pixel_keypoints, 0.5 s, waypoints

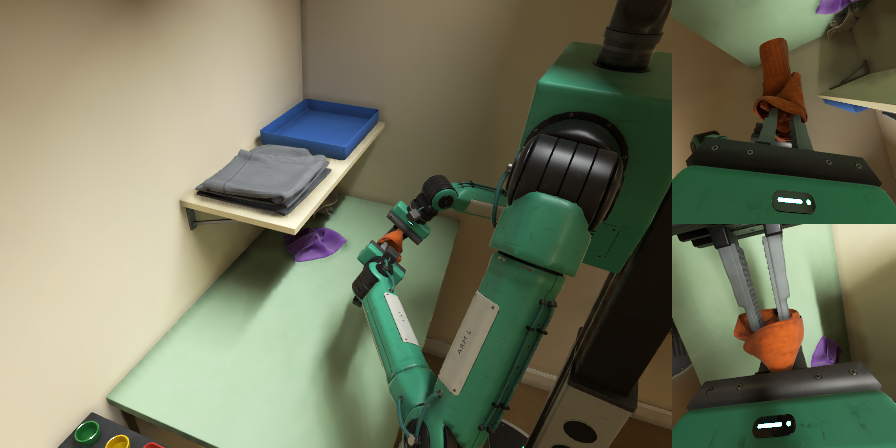R 131 61 1184, -63 67 39, -73 -68 0, 14. L 134 69 1136, 26 -29 92, -74 -67 0, 19. Base. Camera 953, 2 -83 -56

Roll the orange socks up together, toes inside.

R578487500551538500543528500 L541567491544531491556550492 B500500500
